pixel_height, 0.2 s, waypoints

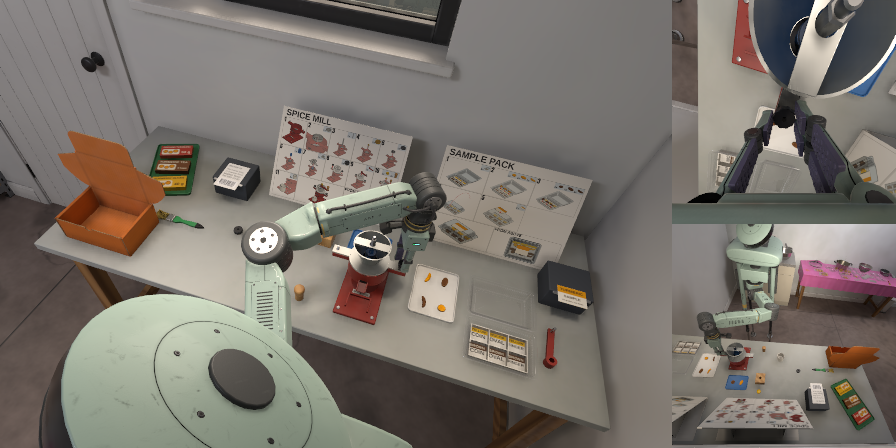R 243 853 649, 0 100 0, 1 0 100, 27. Base. Camera 1004, 5 74 67, 100 -7 0

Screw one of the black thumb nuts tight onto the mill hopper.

R404259152501554499489 B500500500
